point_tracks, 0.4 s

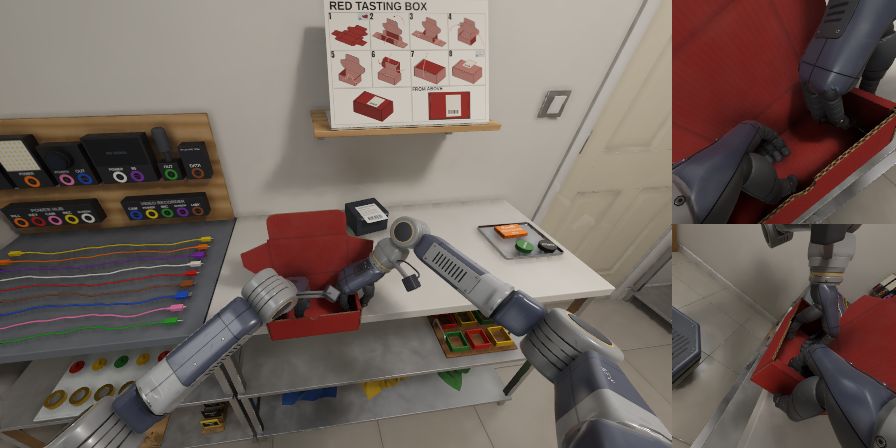R 46 204 661, 0 81 58, -99 7 -10, 8, tips 15 36 123, 20 58 124, 4 58 124, -12 59 121, -27 59 110. L -79 216 659, 8 80 59, -1 59 -81, 27, tips 15 -25 124, 21 -68 125, 4 -67 124, -13 -70 122, -28 -72 109. Base. Head -7 36. Camera 1396, 0 -81 -58
0: (355.8, 271.5, 0.591)
1: (359.1, 305.3, 0.663)
2: (348.1, 306.5, 0.660)
3: (0.015, 0.036, 0.123)
4: (0.020, 0.058, 0.124)
5: (0.004, 0.058, 0.124)
6: (-0.012, 0.059, 0.121)
7: (-0.027, 0.059, 0.110)
10: (294.4, 277.4, 0.588)
11: (301.6, 319.3, 0.640)
12: (303.7, 302.8, 0.678)
13: (0.015, -0.025, 0.124)
14: (0.021, -0.068, 0.125)
15: (0.004, -0.067, 0.124)
16: (-0.013, -0.070, 0.122)
17: (-0.028, -0.072, 0.109)
base: (0.000, 0.000, 0.000)
head: (-0.120, 0.621)

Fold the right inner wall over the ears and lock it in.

0: (355.7, 271.0, 0.592)
1: (362.7, 304.5, 0.665)
2: (344.2, 306.5, 0.660)
3: (0.015, 0.025, 0.124)
4: (0.020, 0.067, 0.125)
5: (0.004, 0.067, 0.124)
6: (-0.012, 0.068, 0.121)
7: (-0.027, 0.071, 0.110)
10: (295.0, 282.3, 0.597)
11: (301.8, 323.2, 0.649)
12: (303.8, 306.8, 0.687)
13: (0.015, -0.026, 0.124)
15: (0.004, -0.068, 0.125)
17: (-0.028, -0.071, 0.109)
